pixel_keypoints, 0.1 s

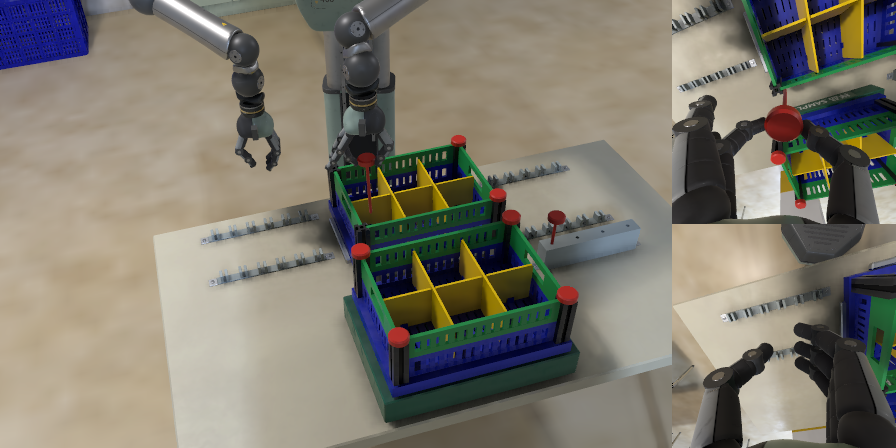R -193 -163 1870, 6 76 65, 99 -11 3, 24, tips 0 -22 145, 23 20 147, 0 20 147, -23 19 147. L 70 -145 1658, 7 76 65, 99 2 -14, 33, tips 0 26 144, 23 -81 144, 0 -25 145, -23 -85 143. Base. Camera 1314, -6 -76 -65

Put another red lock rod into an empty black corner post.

R418345500415406500435403500t500500500i500500500m500500500r500500500 L518349503529416503513415502t500462480i500500500m500553464r500496497 B500500500
